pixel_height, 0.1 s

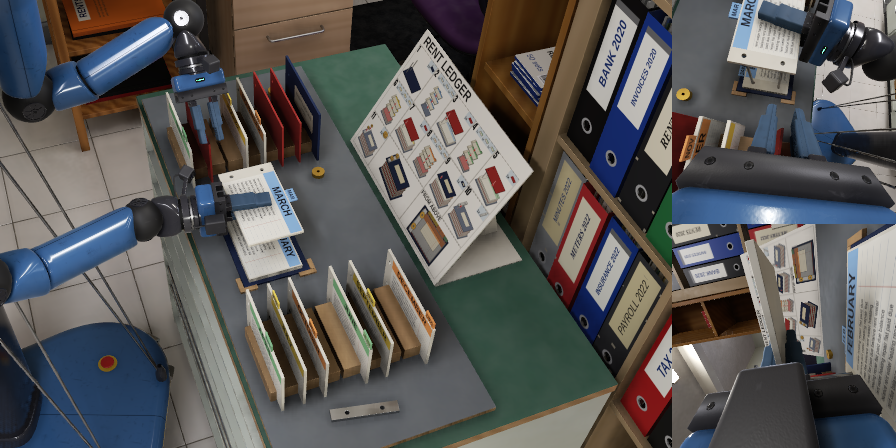R -75 1187 1081, 97 0 23, 0 100 0, 9. L -185 1157 1225, 24 76 -60, -93 0 -37, 22. Base. Camera 1309, 4 75 66, 100 -5 0

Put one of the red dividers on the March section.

R263203121500500500492 L208143117503500502500 B500500500
